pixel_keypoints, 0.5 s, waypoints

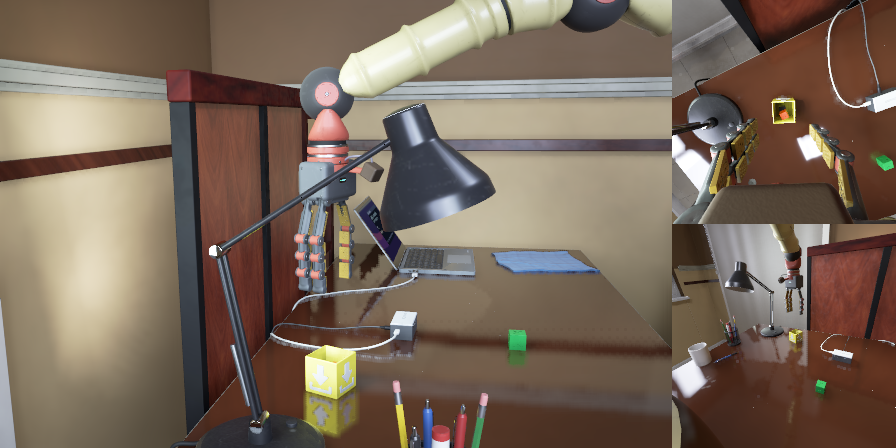R -10 79 978, 1 99 17, 54 -15 83, 82. Camera 1187, -1 -99 -17

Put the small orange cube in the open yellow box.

R492461500473585496511562503
